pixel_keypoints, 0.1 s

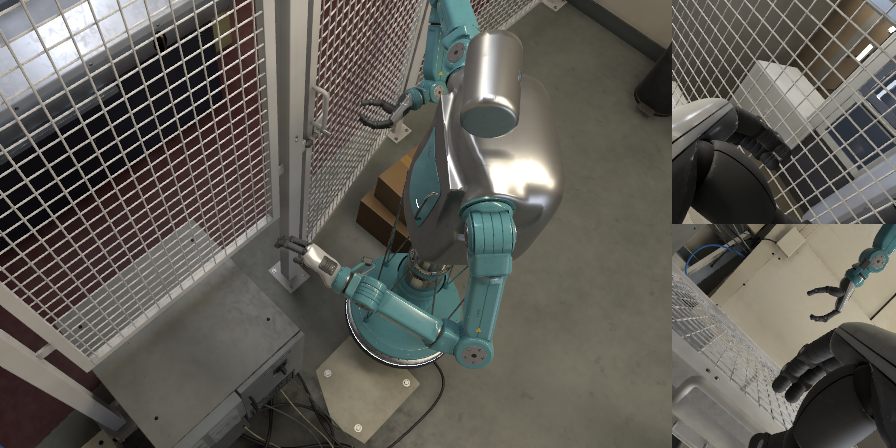R 83 -328 1744, -99 -16 -7, -11 88 -46, 40, tips 15 19 124, 21 74 125, 4 75 125. L -113 67 1470, -77 -13 62, 45 58 68, 64, tips 15 -8 125, 21 -86 126, 4 -86 125. Camera 2516, 7 -45 -89

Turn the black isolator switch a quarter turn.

R573335508534315505533337507t500500500i500500500m500500500 L493561516463568512448532513t500500500i500500500m500501500
